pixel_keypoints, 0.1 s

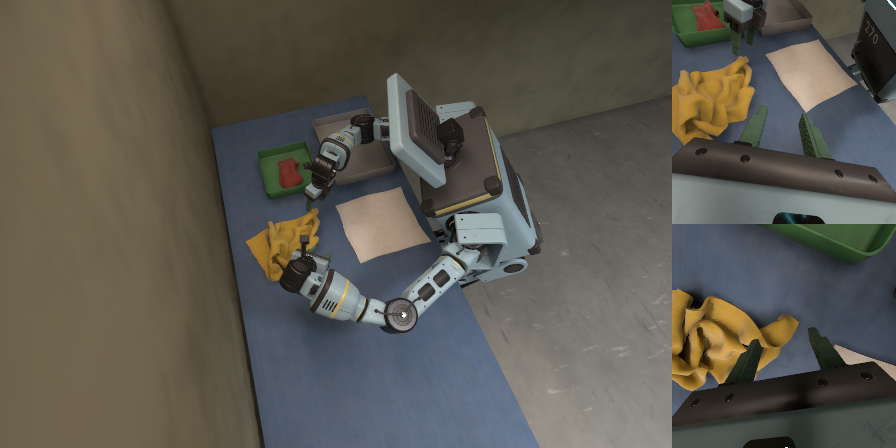R -80 -80 1634, -18 57 80, 61 -57 55, 66. L -48 94 1353, 31 -24 92, 93 28 -24, 44. Base. Camera 2179, -4 -55 -83

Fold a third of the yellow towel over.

R482438500469476503487461499 L470561500 B500500500
